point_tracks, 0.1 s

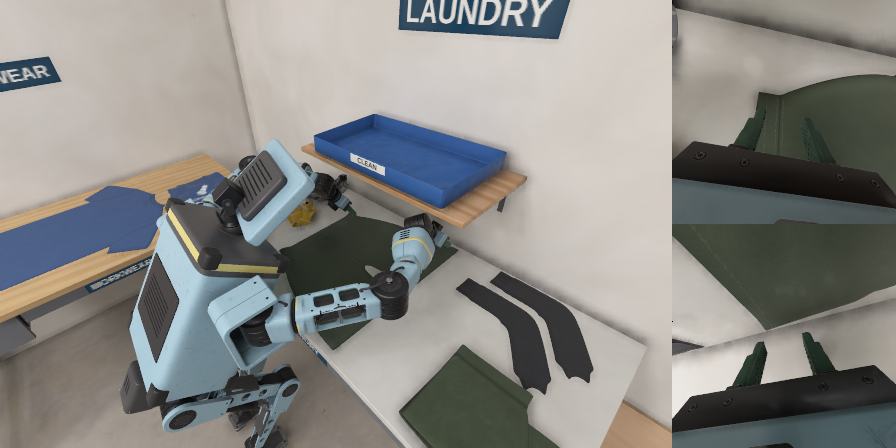R 389 62 1214, 60 27 75, -60 -46 65, 51. L 56 -59 1414, 50 44 74, 60 45 -67, 51. Base. Camera 860, -6 -80 -59
0: (427.5, 231.4, 1.124)
1: (447.9, 244.4, 1.191)
2: (432.5, 235.0, 1.237)
10: (334.0, 195.5, 1.325)
11: (353.3, 212.9, 1.391)
12: (343.1, 206.0, 1.438)
base: (0.000, 0.000, 0.000)

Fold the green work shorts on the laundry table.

0: (426.9, 231.1, 1.123)
1: (447.5, 244.1, 1.190)
2: (432.0, 234.7, 1.236)
10: (333.6, 195.3, 1.324)
11: (352.9, 212.6, 1.390)
12: (342.7, 205.8, 1.437)
base: (0.021, -0.010, 0.000)
